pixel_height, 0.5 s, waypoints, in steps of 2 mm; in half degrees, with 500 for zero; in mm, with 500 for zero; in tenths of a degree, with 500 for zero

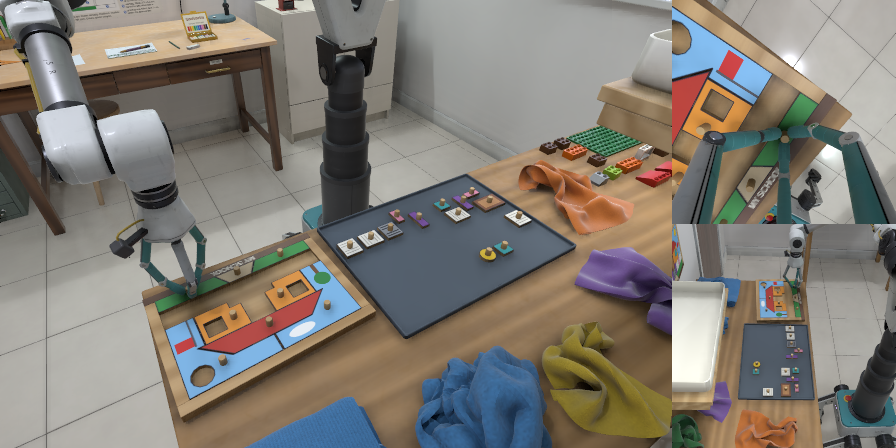R -267 536 470, -2 100 2, -58 -3 81, 10, tips 0 -10 198, 11 6 199, -9 6 199. Base. Camera 1288, -1 64 77, 100 1 0

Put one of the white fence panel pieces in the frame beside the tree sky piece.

R201271391500500500508t500495500i503502500m496502500 B500500500
